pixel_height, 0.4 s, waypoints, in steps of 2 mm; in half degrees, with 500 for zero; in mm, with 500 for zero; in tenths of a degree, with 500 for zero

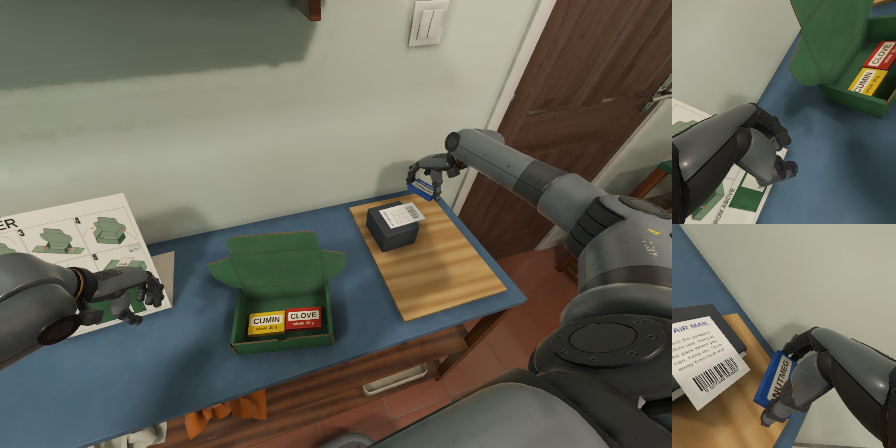R 268 546 663, -1 100 3, -63 -3 78, 81, tips 16 -5 124, 28 92 125, 6 93 125, -13 41 58. L -389 532 259, -5 99 -14, -24 -15 -96, 26, tips 17 -25 124, 25 -68 125, 6 -68 125, -15 -69 121. Base. Camera 1447, 0 73 68, 100 0 0

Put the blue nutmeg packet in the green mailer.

R427190460500500501485t501510502i499493501m500496500r500501498 L144308458500500500501t500500500i500500500m500500500r500500500 B500500500
